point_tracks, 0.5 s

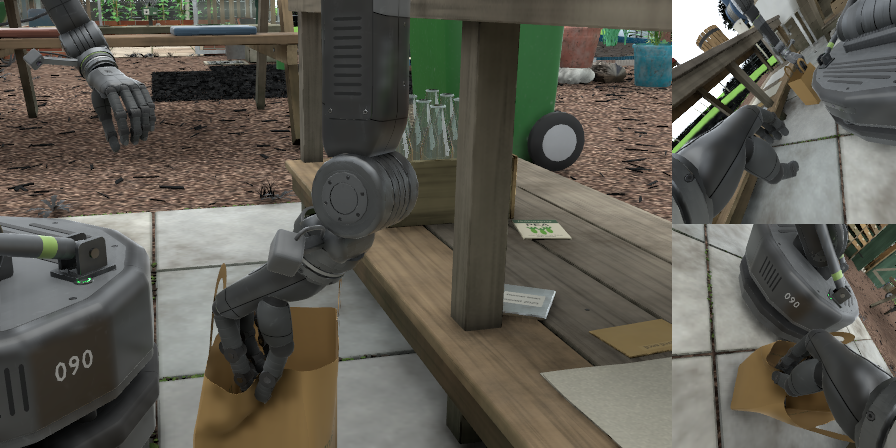R -75 151 712, 0 96 28, -89 -12 43, 0, tips 20 38 124, 20 52 126, 4 53 124, -13 55 123, -30 59 111. L -361 -141 1267, 21 98 1, -58 12 80, 44, tips 15 -17 124, 21 -76 125, 4 -76 125, -12 -77 122, -28 -78 109. Camera 550, -1 -96 -28
0: (251.4, 262.8, 0.678)
1: (264.7, 385.2, 0.708)
2: (246.7, 380.6, 0.716)
3: (0.020, 0.038, 0.124)
4: (0.020, 0.052, 0.126)
5: (0.004, 0.053, 0.124)
6: (-0.013, 0.055, 0.123)
7: (-0.030, 0.059, 0.111)
10: (104.7, 69.3, 1.266)
11: (113.5, 143.1, 1.293)
12: (127.0, 135.2, 1.241)
13: (0.015, -0.017, 0.124)
14: (0.021, -0.076, 0.125)
15: (0.004, -0.076, 0.125)
16: (-0.012, -0.077, 0.122)
17: (-0.028, -0.078, 0.109)

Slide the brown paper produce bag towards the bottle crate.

0: (250.4, 262.2, 0.675)
1: (274.1, 394.8, 0.687)
2: (236.5, 371.0, 0.731)
3: (0.015, 0.019, 0.125)
4: (0.021, 0.075, 0.125)
5: (0.004, 0.074, 0.125)
6: (-0.013, 0.075, 0.121)
7: (-0.028, 0.076, 0.110)
10: (104.7, 69.4, 1.266)
11: (113.5, 143.2, 1.293)
12: (127.1, 135.3, 1.242)
14: (0.021, -0.076, 0.126)
